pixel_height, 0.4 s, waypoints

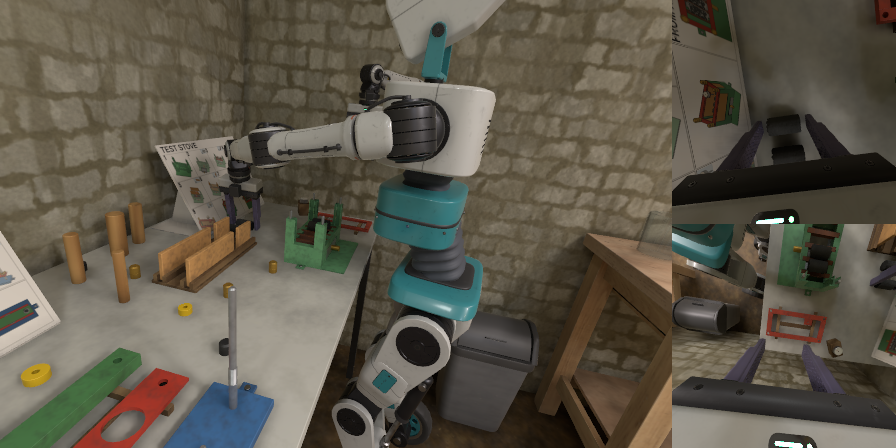R 107 158 1156, 0 100 0, -97 0 23, 68. L -268 410 1042, 5 98 20, 97 0 -24, 78. Base. Camera 430, 4 34 94, 99 -10 0

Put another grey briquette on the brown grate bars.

L244222020500500500475 B500500500
